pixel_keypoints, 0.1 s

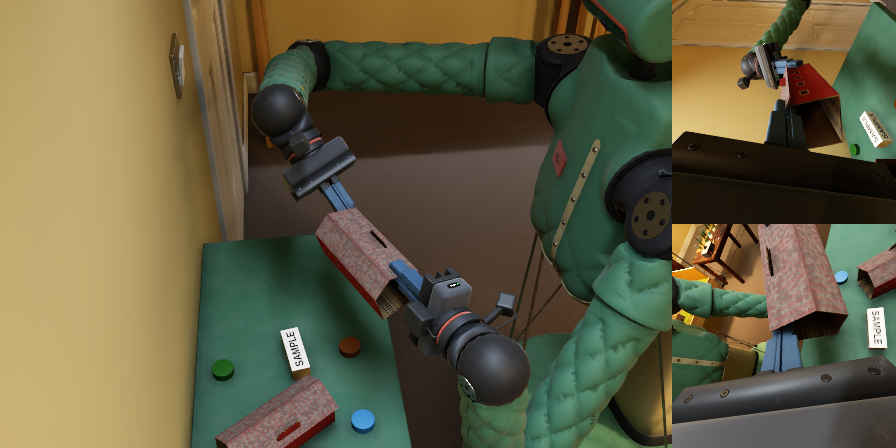R 26 -7 1232, 56 82 -6, -82 55 -18, 0. L 89 66 1102, -51 -55 67, -14 82 56, 0. Camera 1008, -3 -76 -65

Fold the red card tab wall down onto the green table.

R473399500522485500509498499 L613648500559583504564555497
